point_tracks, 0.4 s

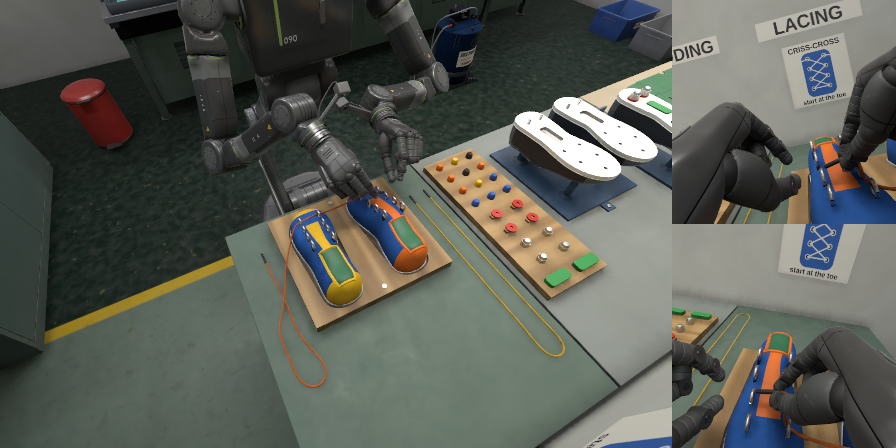R 72 -67 681, 62 57 53, 23 52 -83, 0, tips 15 40 125, 16 55 126, 6 45 65, -10 42 59, -22 41 53. L 128 -103 702, 0 100 -4, -44 4 90, 3, tips 15 -33 124, 16 -60 125, 7 -43 74, -10 -40 66, -21 -39 59. Base. Camera 604, -4 -60 -80
0: (333.8, 150.0, 0.617)
1: (368.7, 188.2, 0.689)
2: (371.8, 192.5, 0.673)
3: (0.015, 0.040, 0.125)
4: (0.016, 0.055, 0.126)
5: (0.006, 0.045, 0.065)
6: (-0.010, 0.042, 0.059)
7: (-0.022, 0.041, 0.053)
10: (394.7, 118.7, 0.707)
11: (391.9, 175.4, 0.713)
12: (398.6, 173.5, 0.692)
13: (0.015, -0.033, 0.124)
14: (0.016, -0.060, 0.125)
15: (0.007, -0.043, 0.074)
16: (-0.010, -0.040, 0.066)
17: (-0.021, -0.039, 0.059)
base: (0.000, 0.000, 0.000)

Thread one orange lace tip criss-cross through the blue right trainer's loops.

0: (338.5, 154.4, 0.626)
1: (372.1, 192.0, 0.698)
2: (375.3, 196.3, 0.682)
3: (0.016, 0.048, 0.122)
4: (0.017, 0.047, 0.123)
7: (-0.021, 0.040, 0.054)
10: (395.1, 118.9, 0.707)
11: (392.1, 175.6, 0.712)
12: (398.7, 173.8, 0.691)
14: (0.015, -0.060, 0.125)
17: (-0.021, -0.039, 0.060)
